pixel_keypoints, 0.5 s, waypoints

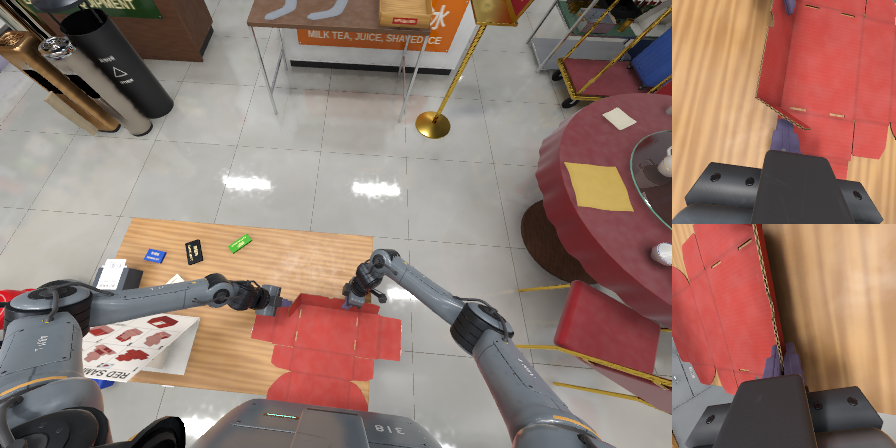R 40 306 876, -32 67 67, 13 -67 73, 7. L -179 293 847, 49 38 78, -15 92 -36, 0. Base. Head 6 69. Camera 1769, 0 -36 -93

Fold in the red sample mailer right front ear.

R521596502509621507510615498 L447616504467628501470615506 B499500500 E498499
